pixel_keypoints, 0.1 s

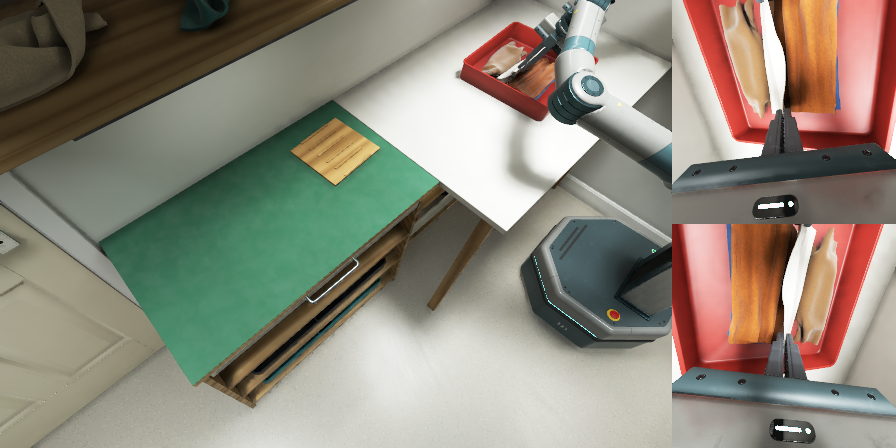R 770 -646 1342, -26 26 93, -65 -76 4, 3. L 642 -540 1277, -26 26 93, 65 76 -3, 3. Base. Camera 903, 0 -52 -85

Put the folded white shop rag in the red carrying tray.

R743202503716244503710233503 L717236503689273503687269502
